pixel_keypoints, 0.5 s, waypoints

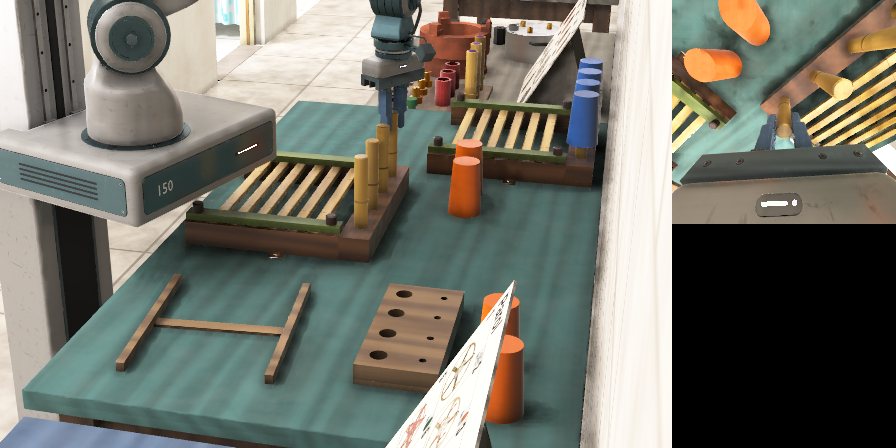R 100 -181 1990, 0 92 40, -75 26 -60, 21. Base. Camera 1542, 0 -92 -40

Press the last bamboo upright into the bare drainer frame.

R557246500566340502544350497
